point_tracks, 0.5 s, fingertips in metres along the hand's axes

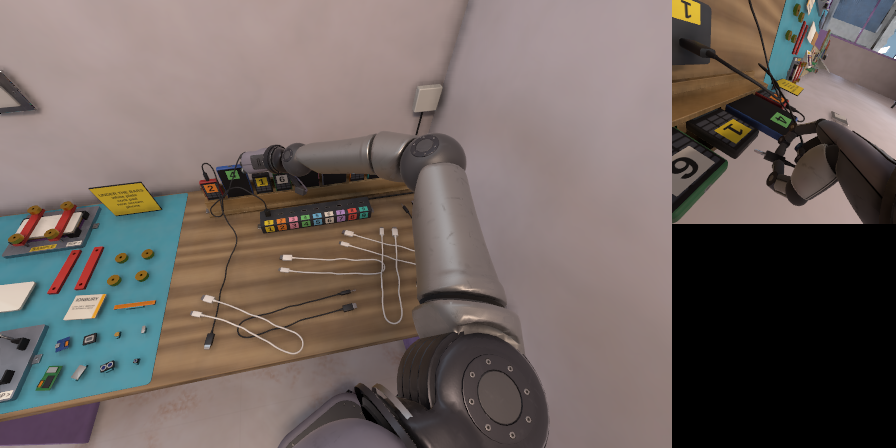R -216 -168 730, -25 -36 90, -96 23 -18, 0, tips 14 29 91, 20 45 92, 5 38 52, -8 36 47. Base. Head -35 52. Camera 1484, 0 -61 -79
0: (253.7, 168.5, 0.623)
1: (258.0, 159.5, 0.732)
2: (250.5, 160.9, 0.729)
3 thumb: (0.014, 0.029, 0.091)
4 index: (0.020, 0.045, 0.092)
5 middle: (0.005, 0.038, 0.052)
6 ring: (-0.008, 0.036, 0.047)
base: (0.000, 0.000, 0.000)
head: (-0.619, 0.909)

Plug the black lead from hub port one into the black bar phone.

0: (258.9, 173.3, 0.631)
1: (258.1, 160.8, 0.735)
2: (250.4, 161.1, 0.728)
3 thumb: (0.019, 0.039, 0.086)
4 index: (0.018, 0.035, 0.086)
head: (-0.618, 0.908)
